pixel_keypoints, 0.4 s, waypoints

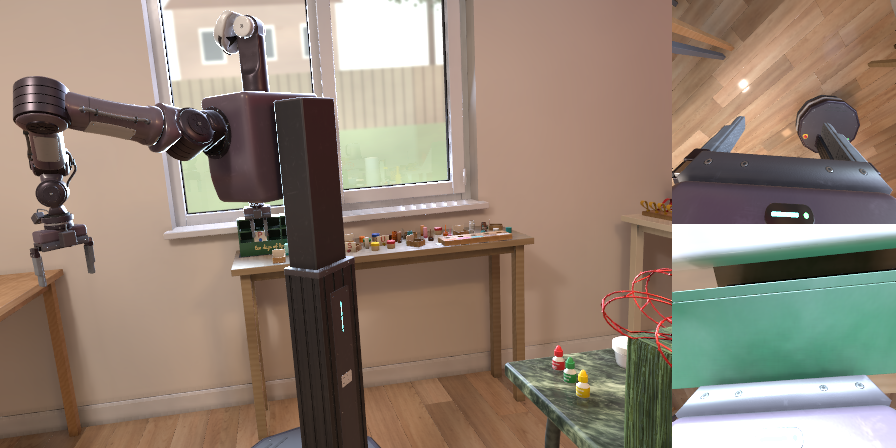R -323 42 2099, 7 97 24, 99 -10 12, 40. L -674 128 1239, 8 98 18, 58 -19 79, 110. Base. Camera 481, -7 -98 -17

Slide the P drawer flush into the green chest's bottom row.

R422473486417516485434514486 L225505500258564500206585500 B500500500
